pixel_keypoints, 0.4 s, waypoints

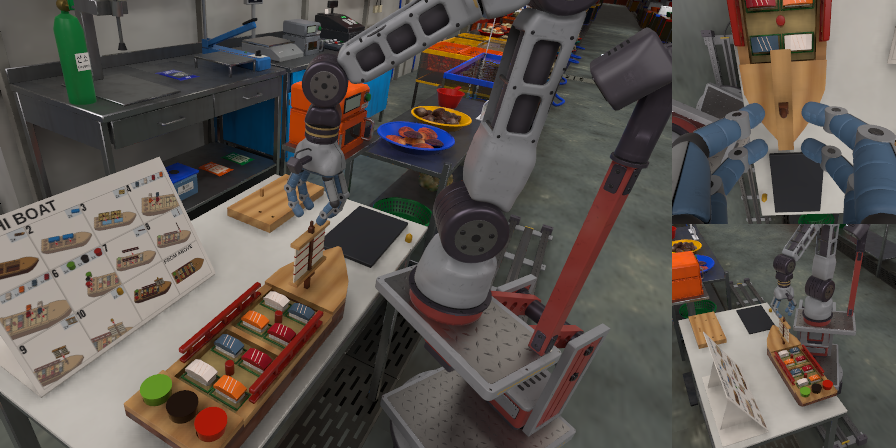R -41 -26 863, -10 85 52, -86 -34 39, 31, tips 18 -24 147, 18 23 146, -18 24 146, -18 -23 147. Base. Camera 1507, 10 -85 -52

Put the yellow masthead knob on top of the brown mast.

R517382639519465622504450637t500499500i500501500m500501500r500499500
